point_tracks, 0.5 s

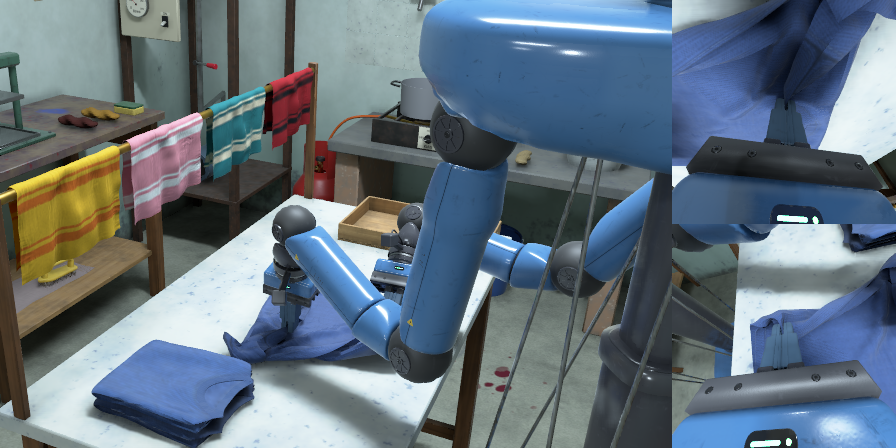R 89 185 1346, -30 84 -44, -93 -16 33, 3. L -87 188 1421, -7 82 56, -92 -27 29, 3. Base. Camera 759, 5 -92 -39
0: (401.8, 267.6, 1.399)
1: (390.6, 326.8, 1.342)
2: (378.4, 324.2, 1.350)
10: (291.2, 272.2, 1.354)
11: (283.8, 319.9, 1.425)
12: (294.5, 323.6, 1.418)
base: (0.000, 0.000, 0.000)

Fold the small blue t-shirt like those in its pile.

0: (401.7, 267.5, 1.400)
1: (389.8, 326.6, 1.343)
2: (379.1, 324.3, 1.350)
10: (288.9, 264.5, 1.343)
11: (279.6, 310.5, 1.418)
12: (291.3, 314.8, 1.412)
